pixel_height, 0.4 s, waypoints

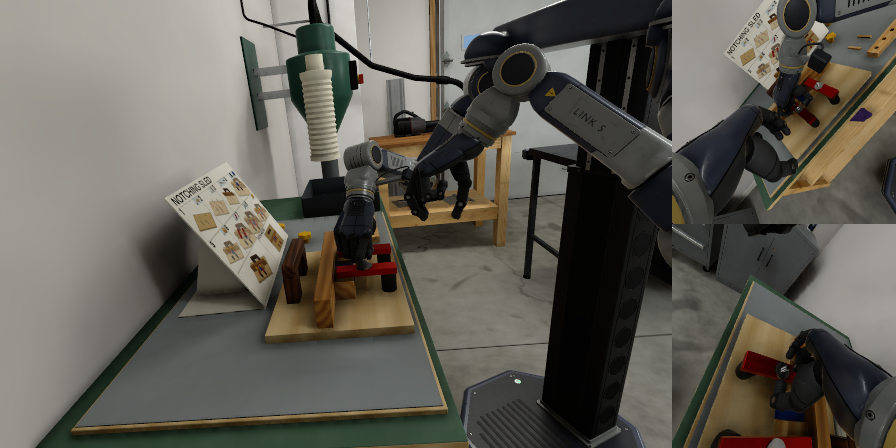R 27 329 654, -1 100 -3, -29 -3 -96, 22, tips 17 21 106, 17 73 108, 6 43 72, -10 40 63, -21 40 56. L 160 201 580, 0 100 -1, 94 0 -34, 38, tips 15 -20 124, 24 -73 125, 7 -73 125, -10 -40 66, -21 -39 60. Base. Camera 417, -4 33 94, 99 11 0

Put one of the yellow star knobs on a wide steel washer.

R363259100500500500499t500500500i500501500m500501501r500500503l500500502 L438211216500500500501t500500500i500500500r500500500l501500499 B500500500
